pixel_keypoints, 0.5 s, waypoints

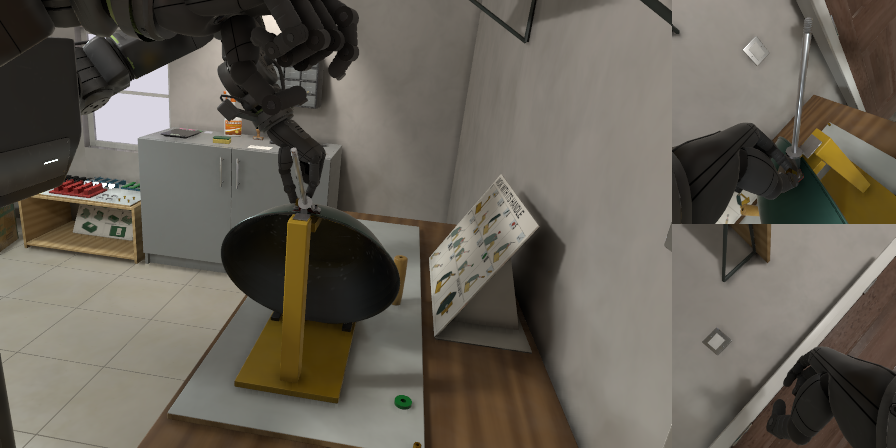R -9 -90 344, 57 80 18, 81 -50 -30, 10, tips 14 23 90, 14 56 92, 5 36 62, -9 34 55, -18 33 50. L -57 -42 775, -7 94 33, -96 -16 25, 0, tips 13 -31 104, 13 -48 105, 6 -37 53, -8 -35 47, -18 -35 43. Base. Camera 538, 8 -94 -33

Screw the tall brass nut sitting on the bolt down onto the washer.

R382105501t500500500i500500500m500500499r500500500l500500499 L468341500455457497471459501t500503500i500497500m500500500r500500501l500500500 B500500500
